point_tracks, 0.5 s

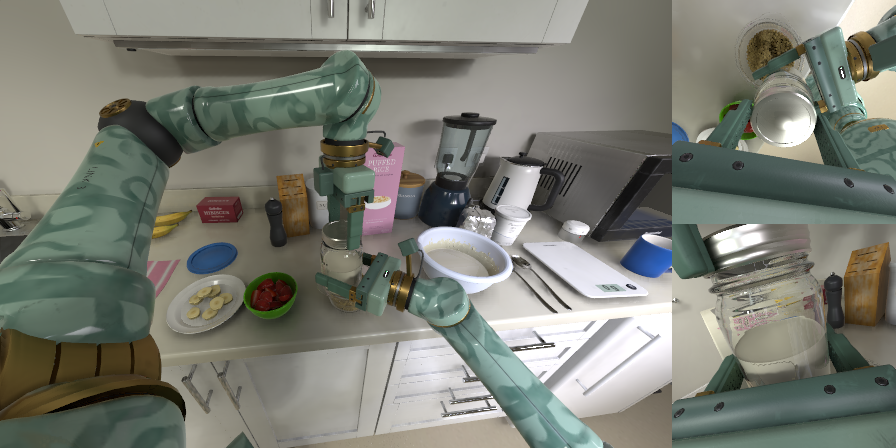R -5 83 452, -88 -25 41, 48 -46 75, 80. L 13 10 400, 0 86 52, 38 48 -79, 73. Camera 453, 0 -85 -53
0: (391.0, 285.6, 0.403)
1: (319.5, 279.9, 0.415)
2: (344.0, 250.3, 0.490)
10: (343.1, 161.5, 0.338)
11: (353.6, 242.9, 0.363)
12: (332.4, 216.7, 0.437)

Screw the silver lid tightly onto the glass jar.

0: (391.5, 285.9, 0.402)
1: (321.3, 278.1, 0.417)
2: (343.3, 251.4, 0.485)
10: (342.5, 161.8, 0.337)
11: (328.2, 240.4, 0.369)
12: (353.7, 219.3, 0.428)
